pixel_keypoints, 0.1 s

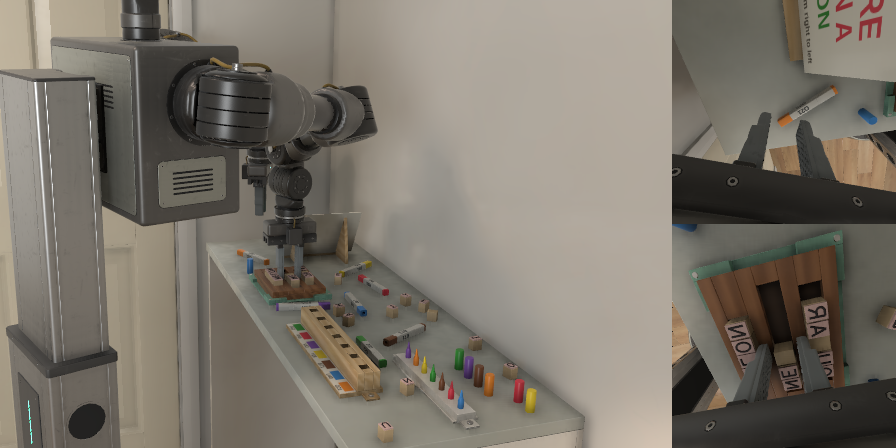R -104 109 1745, -3 97 25, 94 -6 34, 29. L -190 -38 1964, -3 97 26, -7 26 -96, 29. Base. Camera 597, 3 -97 -26

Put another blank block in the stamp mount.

R453494500441572499464569501 L424406500 B500500500
